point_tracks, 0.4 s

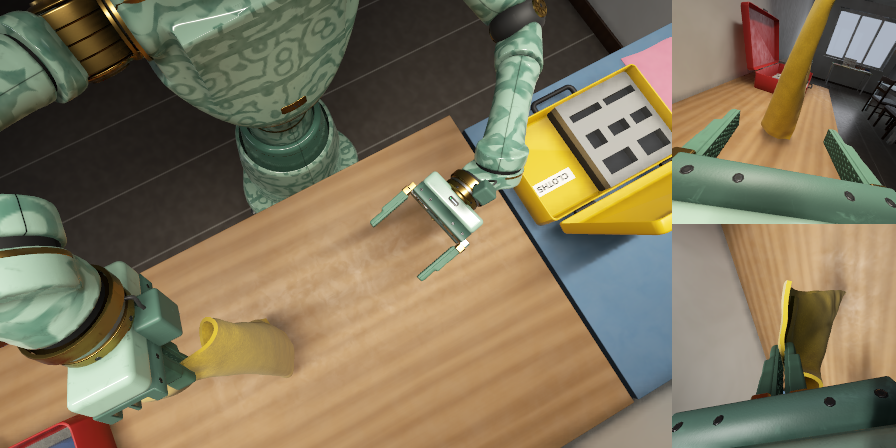R -156 146 380, 20 59 78, -41 -68 61, 4. L 104 37 618, -76 65 1, -64 -75 16, 103. Base. Camera 874, -1 -20 -98
0: (95.0, 324.1, 0.286)
1: (180.5, 381.5, 0.373)
2: (176.6, 359.2, 0.388)
10: (456.1, 197.2, 0.616)
11: (374.2, 217.3, 0.627)
12: (425.5, 275.3, 0.608)
base: (0.000, 0.000, 0.000)

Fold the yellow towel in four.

0: (94.2, 324.0, 0.286)
1: (179.7, 379.4, 0.374)
2: (176.5, 361.1, 0.386)
10: (434.8, 190.4, 0.561)
11: (348.3, 218.1, 0.565)
12: (403.6, 275.8, 0.548)
